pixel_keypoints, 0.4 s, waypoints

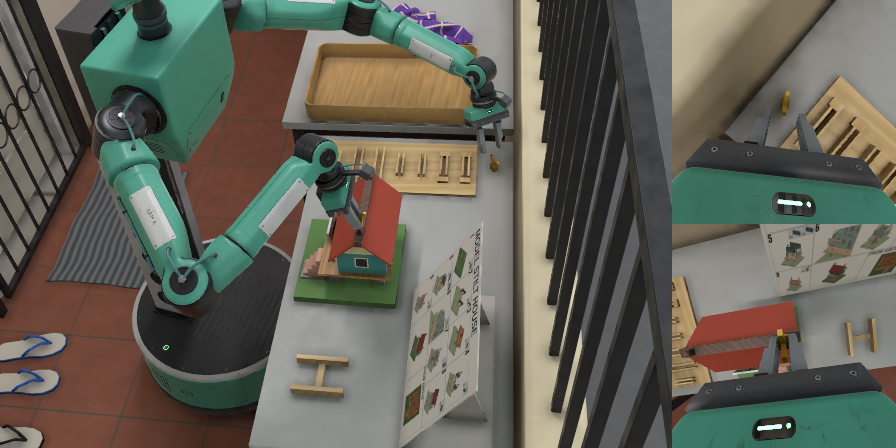R 45 -10 1810, 41 65 63, -15 74 -66, 15. L 422 -212 2223, 22 88 42, -92 33 -21, 38. Base. Camera 1595, -8 -67 -74

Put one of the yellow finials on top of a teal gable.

R497443505520492502519503507 L646321500 B500500500
